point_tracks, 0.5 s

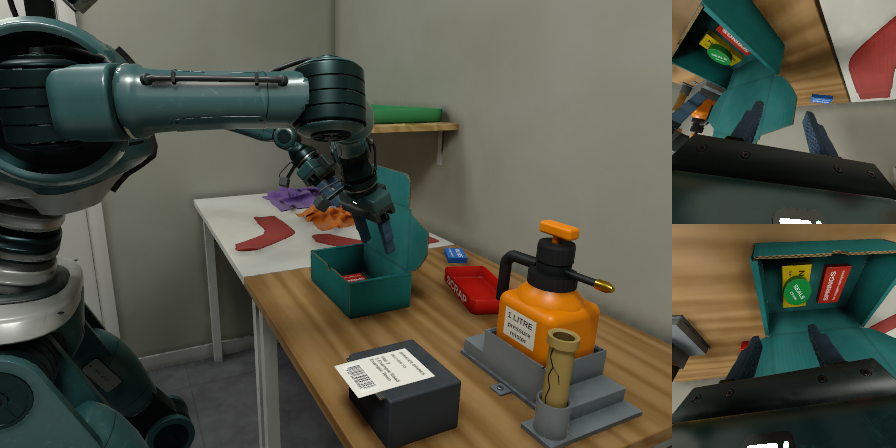R 83 35 954, 27 83 49, -58 -26 77, 65. L 15 -63 1175, 66 75 -7, 37 -25 90, 56. Base. Camera 442, 0 -96 -28
0: (361.4, 189.4, 0.895)
1: (389.9, 246.5, 0.921)
2: (362.8, 234.4, 0.987)
10: (309.4, 162.7, 1.183)
11: (346.2, 195.1, 1.209)
12: (335.4, 201.1, 1.141)
base: (0.000, 0.000, 0.000)

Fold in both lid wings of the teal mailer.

0: (386.7, 190.0, 0.787)
1: (419.8, 234.8, 0.859)
2: (382.1, 227.6, 0.895)
10: (309.4, 162.7, 1.183)
11: (346.1, 195.1, 1.209)
12: (335.4, 201.1, 1.141)
